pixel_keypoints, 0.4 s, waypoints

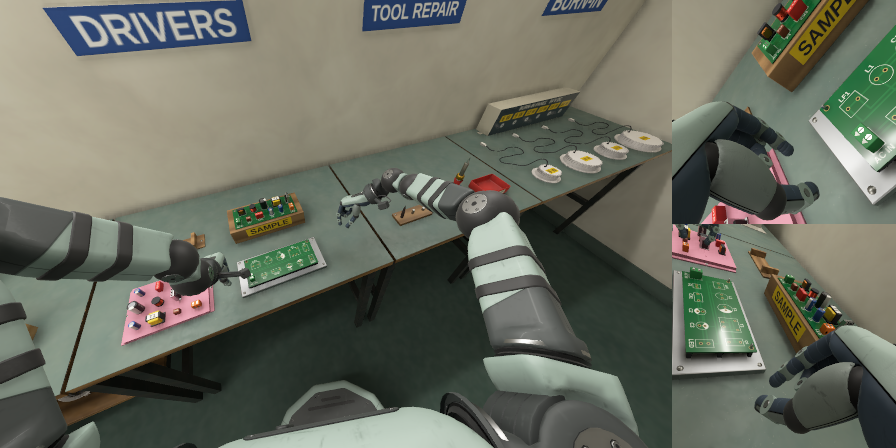R 27 -2 722, -25 86 44, -93 -34 14, 4, tips 13 27 104, 13 51 106, 6 37 62, -9 34 55. L -301 144 620, 0 65 76, 41 69 -59, 19, tips 13 -18 104, 13 -60 105, 5 -37 59, -9 -34 53. Base. Camera 651, 0 -66 -76

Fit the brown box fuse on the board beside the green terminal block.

R517446499512500499502495501t500500500i500500500m500499500r500500500 L303584433333623446333607440t500500500i500500500m500501503r500500501 B500500500
